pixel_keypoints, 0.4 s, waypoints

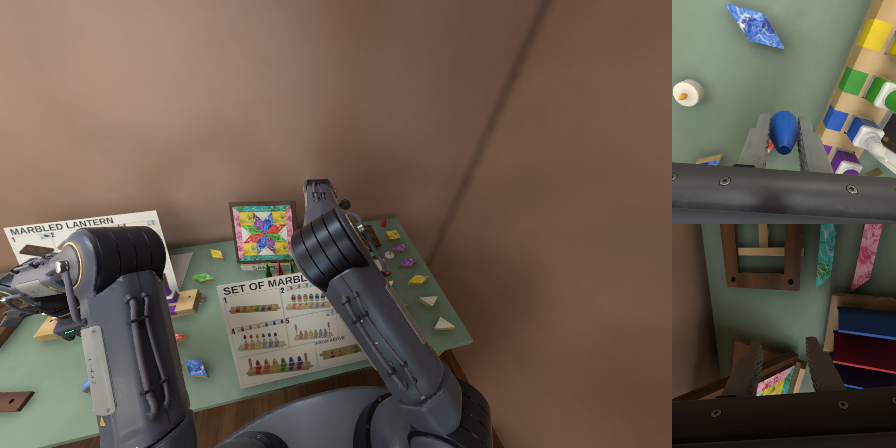R -61 31 796, -6 53 84, 32 81 -49, 40. L -596 276 592, 0 74 67, -39 -62 68, 24. Base. Camera 733, 0 -74 -67

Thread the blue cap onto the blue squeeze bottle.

R513481572503495561513511580 L273562634298594604304604632 B500500500
